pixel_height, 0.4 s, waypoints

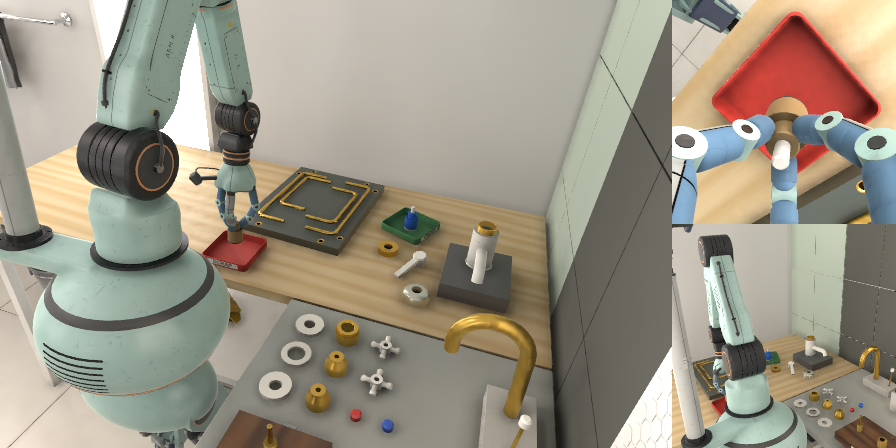R -216 606 937, -7 98 -16, 6 17 98, 16, tips 0 -16 146, 13 7 146, -15 9 144. Base. Camera 696, 2 54 84, 100 -4 0

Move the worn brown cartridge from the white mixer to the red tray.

R233224085501501501485t500510495i491490494m507494496 B500500500
